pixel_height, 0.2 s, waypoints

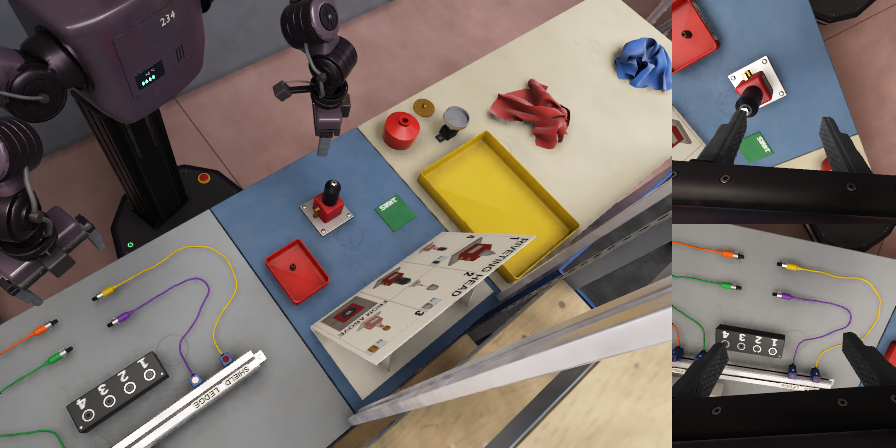R -330 761 257, 0 100 0, 60 0 80, 110. L 77 809 592, 0 100 0, -10 0 99, 70. Base. Camera 1061, 12 90 43, 99 -13 0

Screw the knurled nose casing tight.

R066270300500500500500 L319133252500498500500 B500500500
